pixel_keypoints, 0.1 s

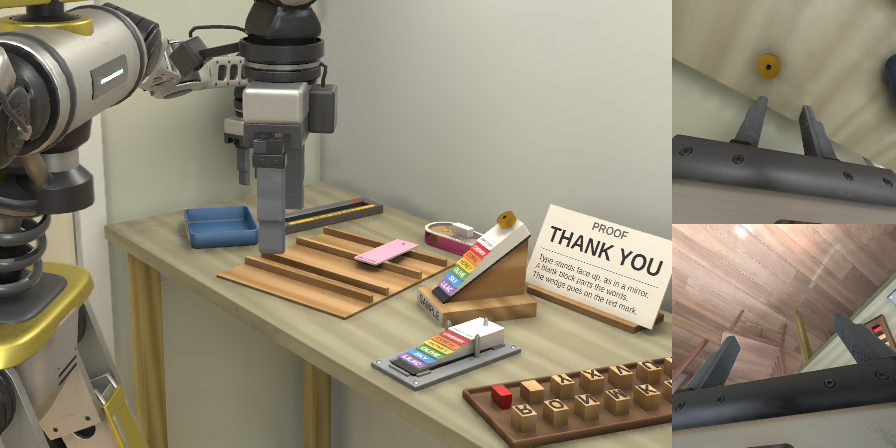R -46 -7 899, -1 95 32, 9 -31 94, 110. L -163 -94 2030, -2 95 32, -56 26 -79, 38. Base. Camera 608, 1 -95 -32

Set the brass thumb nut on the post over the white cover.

R445279501434522501455453501 L421339497413434498431424497 B511500517
